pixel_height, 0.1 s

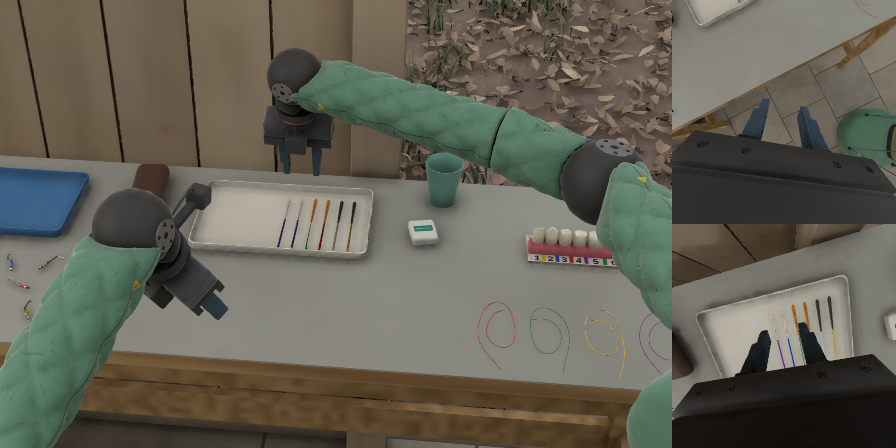R -55 971 1481, 3 97 26, 99 0 -11, 40. L -162 850 995, 26 85 45, 71 14 -69, 40. Camera 1069, 0 59 80, 100 0 0

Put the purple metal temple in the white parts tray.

R313161126499500500500 L204297218
